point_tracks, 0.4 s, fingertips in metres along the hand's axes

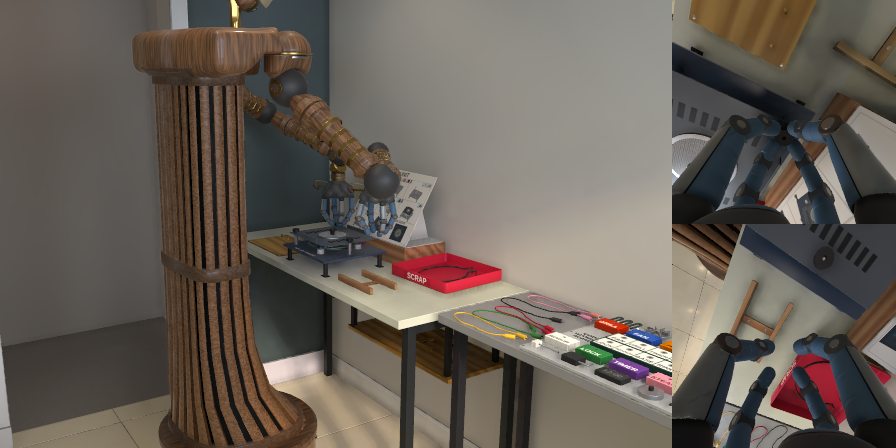R 148 23 2618, -1 98 22, 96 -6 29, 43, tips 0 -32 179, 32 0 179, 0 31 179, -32 0 179. L 7 -8 2996, -1 97 22, -24 -22 95, 22, tips 0 21 177, 21 1 177, 1 -20 177, -21 0 178. Base. Camera 789, 0 -98 -22
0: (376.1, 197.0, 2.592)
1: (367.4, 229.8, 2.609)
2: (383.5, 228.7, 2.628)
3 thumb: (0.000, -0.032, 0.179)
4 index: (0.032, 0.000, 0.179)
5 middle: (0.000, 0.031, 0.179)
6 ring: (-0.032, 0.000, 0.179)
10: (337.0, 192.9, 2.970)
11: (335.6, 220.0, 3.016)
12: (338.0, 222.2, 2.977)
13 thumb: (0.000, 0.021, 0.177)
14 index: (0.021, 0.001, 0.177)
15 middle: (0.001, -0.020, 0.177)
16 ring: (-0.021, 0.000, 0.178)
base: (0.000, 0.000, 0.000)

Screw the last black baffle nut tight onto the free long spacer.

0: (376.0, 197.0, 2.592)
1: (367.2, 229.7, 2.609)
2: (383.5, 228.6, 2.628)
3 thumb: (0.000, -0.031, 0.178)
5 middle: (0.001, 0.031, 0.179)
10: (337.0, 192.4, 2.969)
11: (338.7, 219.9, 3.007)
12: (335.3, 221.1, 2.985)
13 thumb: (0.000, 0.011, 0.172)
14 index: (0.008, 0.000, 0.170)
15 middle: (-0.002, -0.007, 0.170)
16 ring: (-0.007, 0.000, 0.170)
